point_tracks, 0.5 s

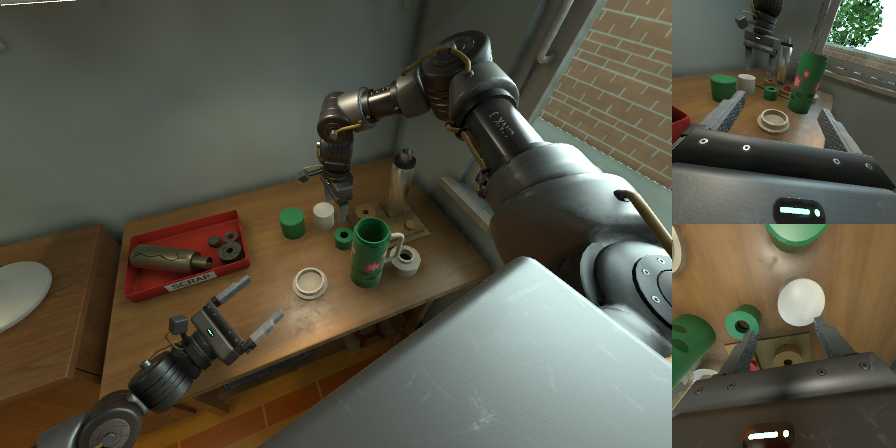R -3 -49 794, -2 64 77, -43 -70 57, 81. L -157 155 565, 68 -56 48, 73 52 -44, 102. Base. Camera 660, 0 -65 -76
0: (335.0, 174.6, 0.701)
1: (341.7, 218.2, 0.765)
2: (326.9, 195.3, 0.822)
10: (207.6, 341.3, 0.508)
11: (278.3, 316.8, 0.538)
12: (242.5, 279.4, 0.591)
base: (0.000, 0.000, 0.000)

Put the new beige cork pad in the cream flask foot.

0: (367.4, 174.8, 0.742)
1: (372.4, 216.2, 0.805)
2: (355.5, 195.1, 0.862)
10: (207.6, 341.3, 0.508)
11: (278.3, 316.7, 0.538)
12: (242.5, 279.3, 0.592)
